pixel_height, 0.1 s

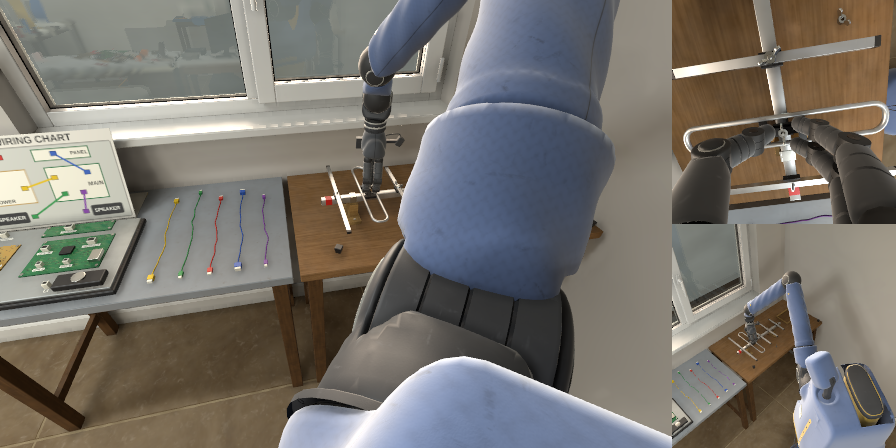R 105 535 828, 0 100 0, -3 0 -100, 20, tips 0 -23 177, 15 19 178, -15 19 178. Base. Head -63 40. Camera 653, 0 64 76, 100 0 0

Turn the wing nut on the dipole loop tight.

R369182118500500500493t500504499i500497500m500497501 B500500500
